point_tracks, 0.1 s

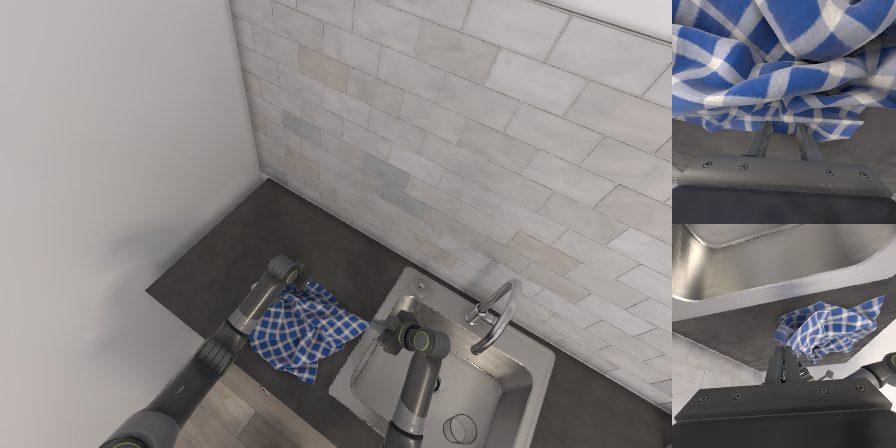R 113 286 985, -53 3 85, -67 59 -45, 2. L -117 185 1173, 16 27 95, -83 -49 28, 37. Camera 1267, 6 -56 -83
0: (404.2, 333.3, 0.884)
1: (376.9, 320.5, 0.990)
2: (372.2, 326.0, 0.980)
10: (290.5, 272.8, 1.060)
11: (293.8, 273.2, 1.181)
12: (307.2, 282.1, 1.165)

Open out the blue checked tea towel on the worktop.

0: (404.1, 333.2, 0.884)
1: (376.7, 320.7, 0.990)
2: (372.4, 325.7, 0.981)
10: (288.4, 271.9, 1.063)
11: (290.4, 271.4, 1.187)
12: (306.6, 282.2, 1.168)
